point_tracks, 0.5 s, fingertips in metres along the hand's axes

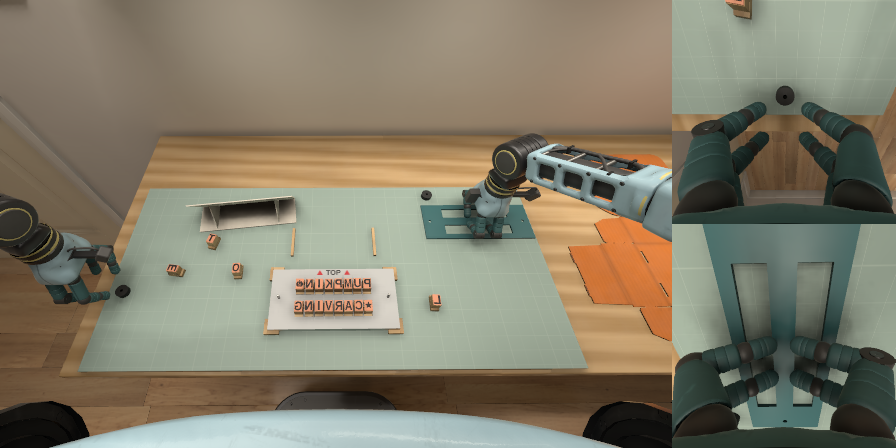R 325 -1 743, 0 53 84, 0 84 -53, 10, tips 19 -13 108, 19 13 108, -19 13 108, -19 -13 108. L -451 110 600, 0 54 84, 0 84 -54, 34, tips 19 25 131, 19 -26 131, -19 -25 131, -19 25 131. Base. Head 0 57. Camera 1430, 0 -54 -84
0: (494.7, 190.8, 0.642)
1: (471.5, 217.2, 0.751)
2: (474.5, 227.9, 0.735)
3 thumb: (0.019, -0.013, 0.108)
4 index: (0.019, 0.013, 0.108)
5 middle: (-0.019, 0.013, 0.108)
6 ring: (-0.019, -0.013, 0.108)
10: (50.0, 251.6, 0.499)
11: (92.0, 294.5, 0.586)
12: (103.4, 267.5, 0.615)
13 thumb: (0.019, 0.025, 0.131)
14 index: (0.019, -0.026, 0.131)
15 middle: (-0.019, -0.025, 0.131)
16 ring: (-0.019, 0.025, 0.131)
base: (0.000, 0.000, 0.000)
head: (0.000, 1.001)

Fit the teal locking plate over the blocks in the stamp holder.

0: (497.8, 186.6, 0.631)
1: (474.2, 215.7, 0.737)
2: (476.3, 223.0, 0.727)
3 thumb: (0.019, -0.012, 0.107)
4 index: (0.019, 0.010, 0.107)
5 middle: (-0.019, 0.011, 0.107)
6 ring: (-0.019, -0.010, 0.107)
10: (50.5, 251.3, 0.499)
11: (92.3, 294.2, 0.586)
12: (103.8, 267.3, 0.615)
14 index: (0.019, -0.025, 0.131)
